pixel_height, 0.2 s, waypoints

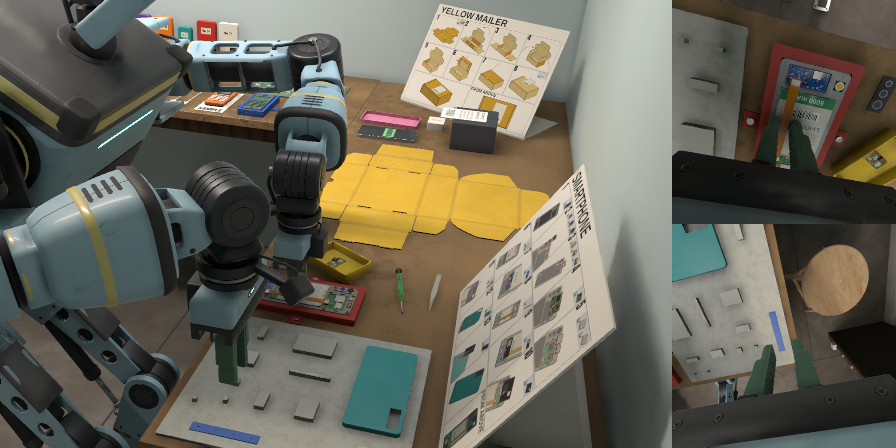R -96 537 640, 0 100 0, -24 0 -97, 22. L -36 647 959, 0 100 -1, 24 1 97, 14. Base. Camera 676, 2 48 88, 100 -4 0

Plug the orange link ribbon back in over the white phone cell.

R232363139500501500500 L296288032500500500501 B500500500
